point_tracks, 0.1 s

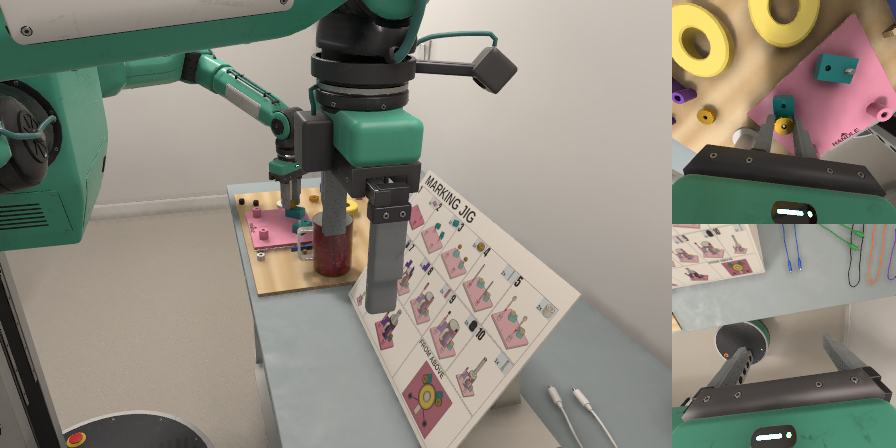R 15 24 392, -2 90 44, 27 43 -86, 110. L -117 -57 1278, -2 89 45, -60 35 -72, 27. Base. Camera 579, 2 -90 -44
0: (360.4, 101.8, 0.339)
1: (331.7, 218.0, 0.448)
2: (382.5, 298.3, 0.336)
10: (289.2, 157.1, 1.225)
11: (284.1, 203.8, 1.261)
12: (296.0, 198.2, 1.295)
base: (0.000, 0.000, 0.000)

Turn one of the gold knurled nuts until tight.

0: (360.2, 101.6, 0.339)
1: (331.7, 217.9, 0.448)
2: (382.6, 298.1, 0.336)
10: (289.0, 156.9, 1.225)
11: (284.0, 202.8, 1.266)
12: (296.2, 198.8, 1.291)
